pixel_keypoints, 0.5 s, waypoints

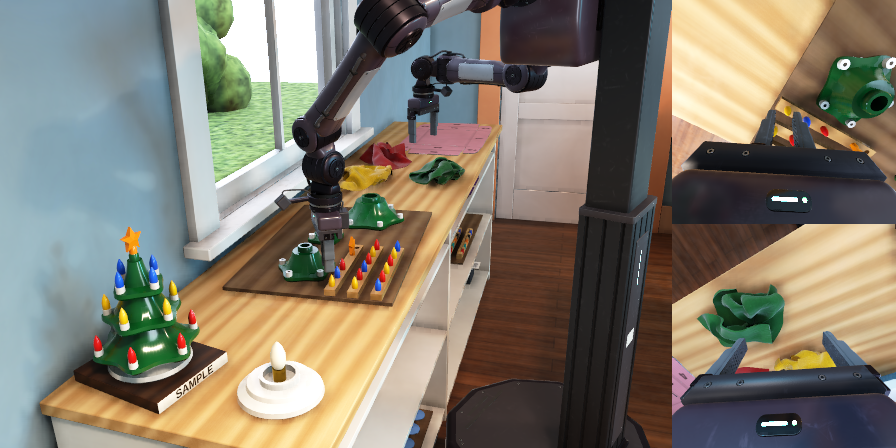R 275 -279 2025, 4 94 35, -64 30 -71, 110. L -16 81 1335, 4 94 35, -17 -34 92, 24. Base. Camera 626, -4 -94 -35

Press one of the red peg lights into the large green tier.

R586309500 L489475500 B531416500
